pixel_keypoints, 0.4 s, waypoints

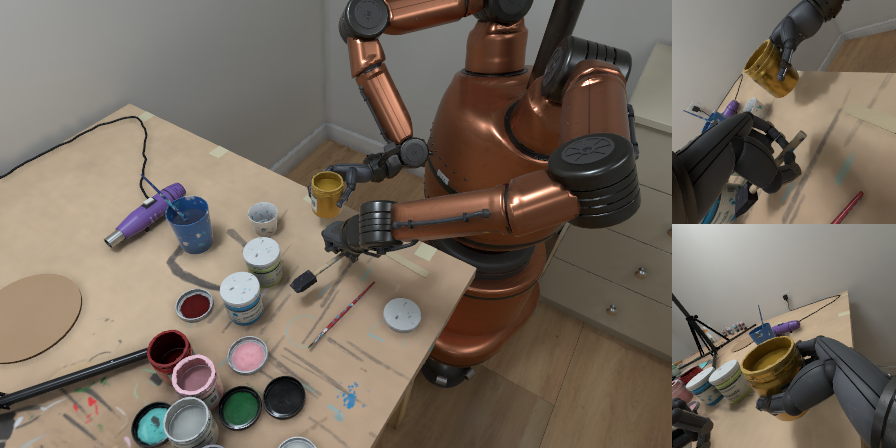R -21 -59 1001, -50 77 -38, -85 -38 35, 57, tips 12 4 104, 17 73 105, 3 75 105, -11 76 102. L 15 61 938, 2 66 75, 66 56 -51, 1, tips 15 -27 90, 16 -45 92, 5 -38 53, -9 -36 47. Camera 784, 0 -68 -74

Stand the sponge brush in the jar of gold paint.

R514395502502464505476450497t503540491i500479498m500488499r500493500 L495435446503496464497490459t500494498i501505497m500500500r500500500
